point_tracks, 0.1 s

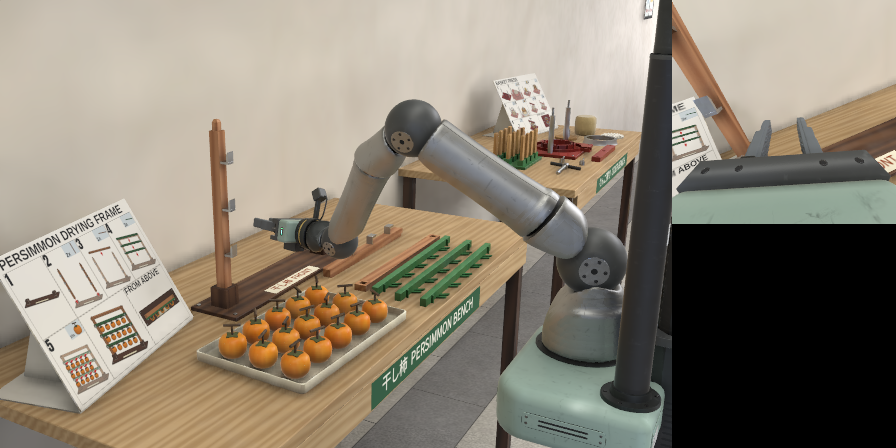R -158 -2 1796, -75 -17 64, 65 0 76, 36. Base. Camera 714, 0 -96 -29
0: (303.3, 231.2, 1.719)
1: (256.1, 222.0, 1.775)
2: (274.0, 222.0, 1.818)
base: (0.000, 0.000, 0.000)

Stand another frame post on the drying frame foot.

0: (308.6, 227.9, 1.737)
1: (264.0, 224.9, 1.803)
2: (282.8, 226.3, 1.843)
